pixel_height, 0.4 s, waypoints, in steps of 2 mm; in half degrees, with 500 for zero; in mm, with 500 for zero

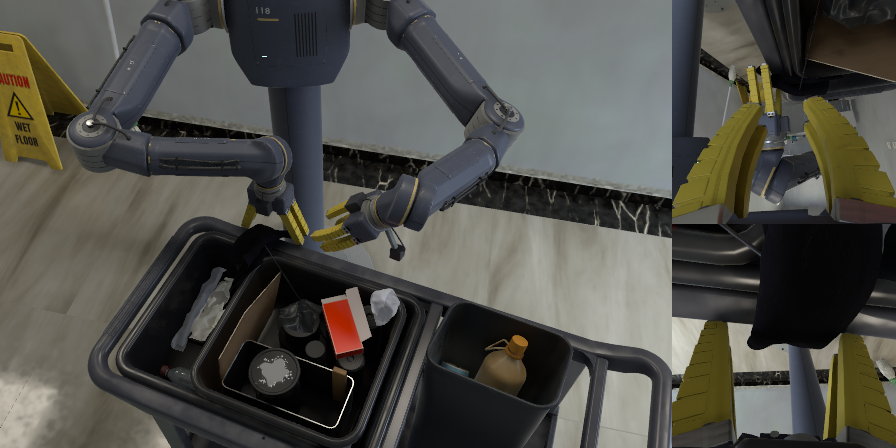R -144 1130 901, 0 100 0, -93 0 37, 108. L -19 987 788, -63 71 31, -45 -1 -89, 44. Camera 2085, 0 78 63, 100 0 0

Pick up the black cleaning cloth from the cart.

R274229478500499500437 L327229549500500500499
